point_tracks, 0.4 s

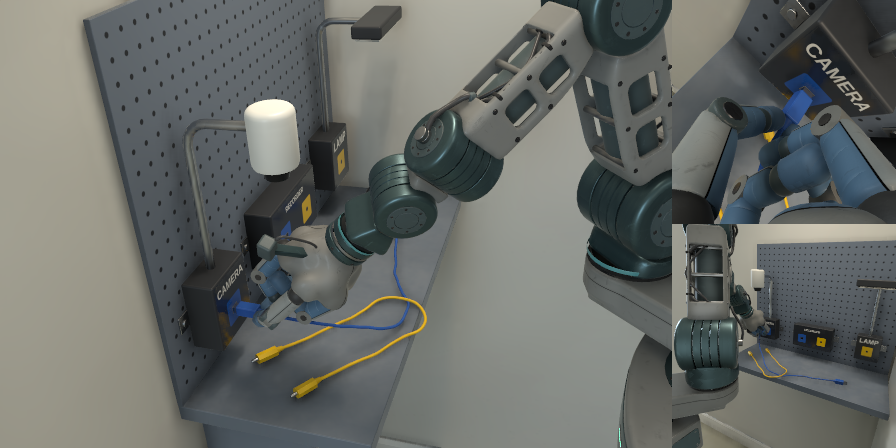R -89 112 902, -62 55 56, 31 -49 82, 2, tips 0 -12 157, -14 0 131, 0 9 157, 23 0 97. Base. Camera 1464, -7 -86 -50
0: (322.6, 261.8, 0.835)
1: (263.2, 314.4, 0.893)
2: (269.8, 304.4, 0.911)
3: (0.000, -0.012, 0.157)
4: (-0.014, 0.000, 0.131)
5: (0.000, 0.009, 0.157)
6: (0.023, 0.000, 0.097)
base: (0.000, 0.000, 0.000)

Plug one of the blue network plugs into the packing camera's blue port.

0: (310.0, 260.0, 0.839)
1: (251.3, 312.0, 0.898)
2: (258.0, 302.3, 0.916)
3: (0.000, -0.011, 0.158)
4: (-0.016, 0.000, 0.129)
5: (0.000, 0.009, 0.158)
6: (0.023, 0.000, 0.099)
